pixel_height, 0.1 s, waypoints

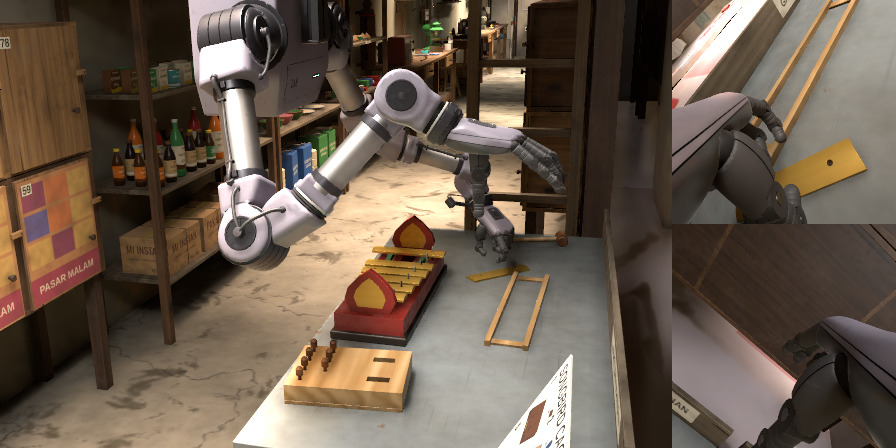R 254 289 1085, 34 93 -10, 92 -36 -15, 96, tips 15 -12 123, 26 105 124, 5 106 125, -16 106 122, -40 102 103. L 391 682 1923, 0 100 0, -55 0 83, 30, tips 15 -16 109, 24 -78 111, 5 -44 74, -11 -40 66, -27 -38 60. Base. Camera 728, -1 29 96, 100 3 0

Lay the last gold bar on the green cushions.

R516196439500501501500 L491258046500500500498t500499499i500502500m500500500r500500500l500500500 B509511500
